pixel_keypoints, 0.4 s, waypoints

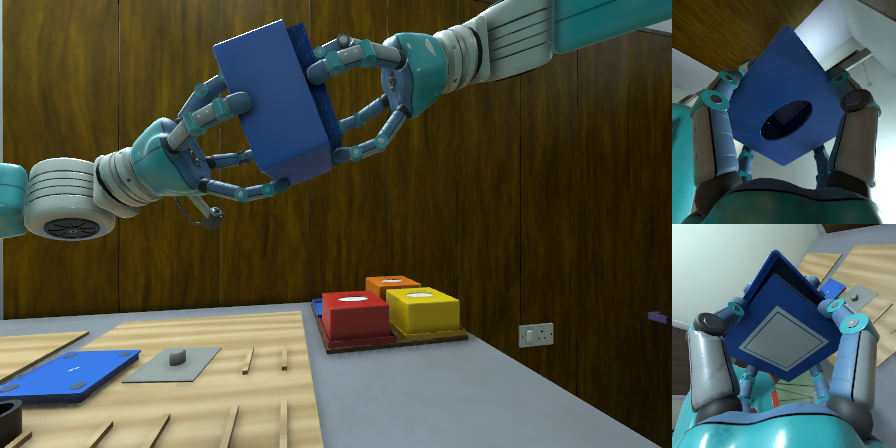R -10 -128 283, -94 34 2, 34 94 -8, 97, tips 0 -57 124, 54 0 124, 0 54 124, -55 0 124. L -85 -101 283, 94 -35 1, -1 -1 100, 115, tips 0 64 124, 61 0 125, 0 -64 125, -63 0 125. Base. Head 0 0. Camera 244, 0 -100 0

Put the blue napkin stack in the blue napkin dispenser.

R593267499471248501509402498t500495500i504500500m500505500r495500500 L320419500435384478402324533t500473502i463501499m498544499r541501500 B500500500
